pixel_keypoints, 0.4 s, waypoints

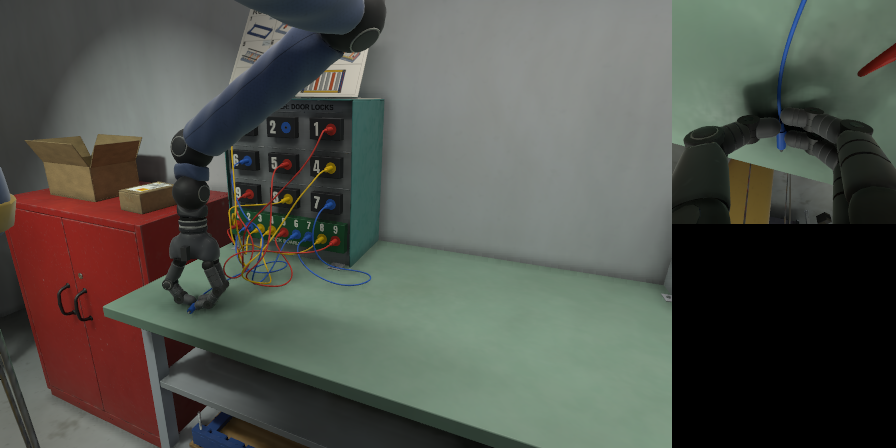R -321 188 902, -2 98 21, 99 5 -11, 1, tips 0 -15 159, 15 5 159, -15 12 160. Base. Camera 464, 1 -95 -31

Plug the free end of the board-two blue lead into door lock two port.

R360523491359598492365599492t500503499i500498500m500497499 B500500500
